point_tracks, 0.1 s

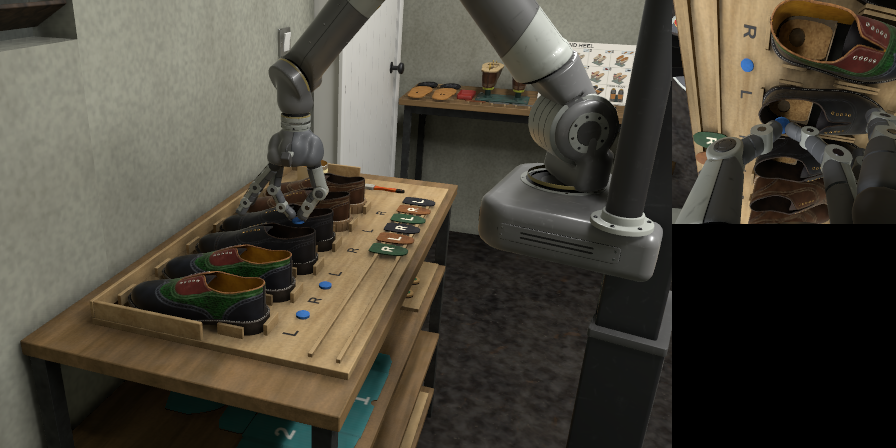R -83 -30 1350, -1 92 38, -98 -9 18, 3, tips 0 -14 176, 30 111 168, 0 12 178, -30 111 168. Base. Camera 641, 2 -92 -39
0: (295.0, 153.7, 1.304)
1: (300.8, 209.3, 1.348)
2: (290.3, 208.4, 1.352)
3: (0.000, -0.014, 0.176)
4: (0.030, 0.111, 0.168)
5: (0.000, 0.012, 0.178)
6: (-0.030, 0.111, 0.168)
base: (0.000, 0.000, 0.000)

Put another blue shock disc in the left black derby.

0: (291.2, 159.1, 1.306)
1: (296.2, 214.6, 1.350)
2: (287.1, 213.3, 1.355)
3: (0.000, -0.012, 0.175)
4: (0.030, 0.111, 0.167)
5: (0.000, 0.007, 0.176)
